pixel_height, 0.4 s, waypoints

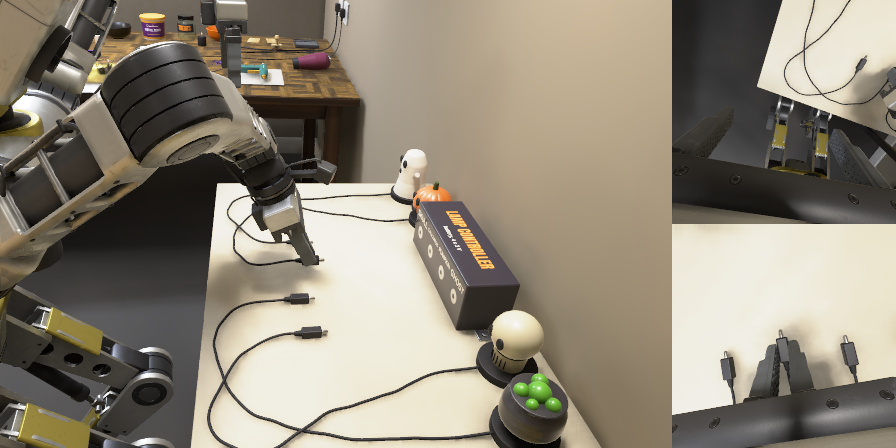R -10 482 692, 42 91 5, 13 0 -99, 12. L -164 263 921, 0 100 0, 27 0 -96, 110. Base. Camera 519, 4 52 85, 100 -7 0

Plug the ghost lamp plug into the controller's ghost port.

R347251072500499500488 L230069256 B500500500
